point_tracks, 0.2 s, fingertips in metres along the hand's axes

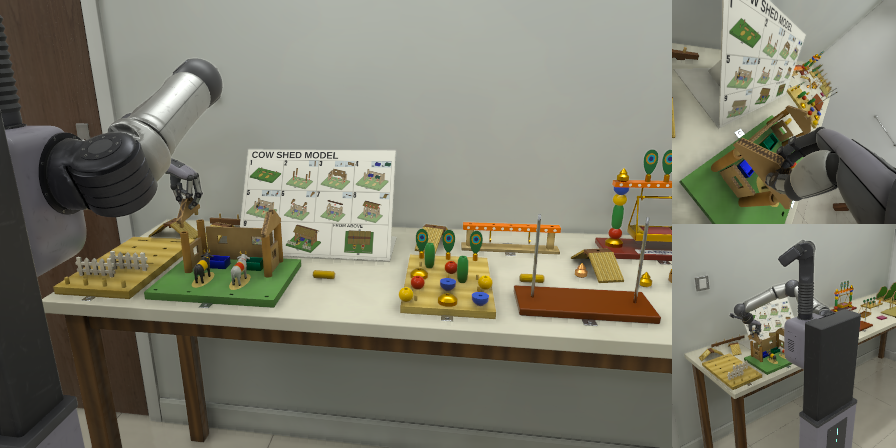R -345 -48 1274, 3 95 32, 99 1 -12, 8, tips 12 29 104, 20 50 105, 5 49 106, -8 35 50. Base. Camera 1296, -3 -95 -32
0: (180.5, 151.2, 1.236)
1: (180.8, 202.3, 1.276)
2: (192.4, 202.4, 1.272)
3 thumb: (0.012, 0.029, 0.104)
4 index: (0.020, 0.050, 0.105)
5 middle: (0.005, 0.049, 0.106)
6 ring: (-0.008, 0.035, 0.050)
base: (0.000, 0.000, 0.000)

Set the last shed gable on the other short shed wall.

0: (183.1, 153.0, 1.234)
1: (185.1, 204.0, 1.274)
2: (193.1, 204.2, 1.271)
3 thumb: (0.012, 0.035, 0.103)
4 index: (0.019, 0.048, 0.104)
5 middle: (0.005, 0.045, 0.104)
